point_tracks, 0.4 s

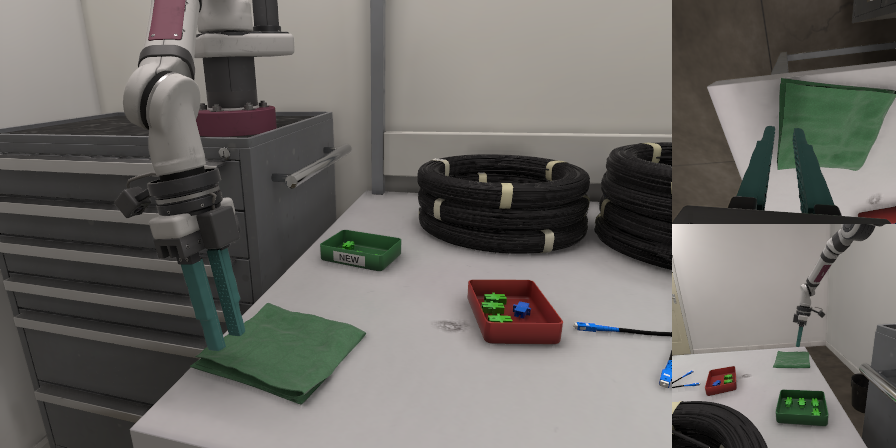R -119 115 511, 19 95 23, 49 -29 82, 21. Camera 1085, -3 -95 -32
0: (195.3, 223.6, 0.484)
1: (210.6, 339.5, 0.495)
2: (236.6, 321.2, 0.528)

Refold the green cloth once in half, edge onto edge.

0: (200.5, 252.6, 0.494)
1: (218.8, 366.6, 0.501)
2: (244.8, 344.8, 0.539)
